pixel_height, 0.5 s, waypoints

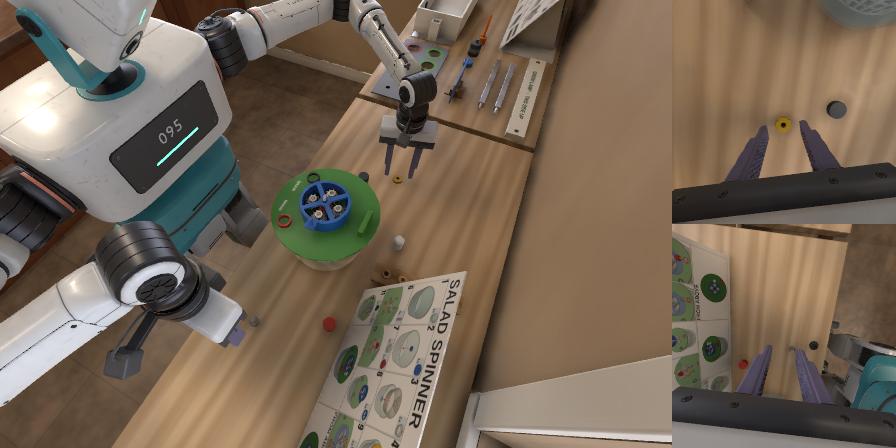R -185 542 127, 0 100 -1, -88 0 48, 40. L 163 709 587, 0 100 0, -98 0 20, 52. Base. Camera 745, -1 86 51, 100 1 0

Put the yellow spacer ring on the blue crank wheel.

R224328203 L397176014 B500500500
